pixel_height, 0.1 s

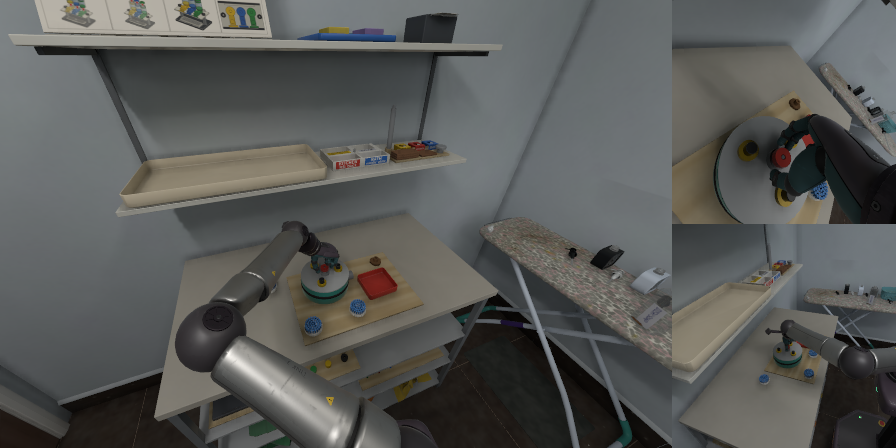R -42 626 634, -2 100 -1, 78 2 63, 37, tips 15 21 124, 24 72 125, 6 73 125, -10 41 60, -22 40 55. Base. Camera 741, 0 57 82, 100 0 0

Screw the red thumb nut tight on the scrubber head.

R323267113501434498499t500501501m500500500r500500504l500500502 B500500500
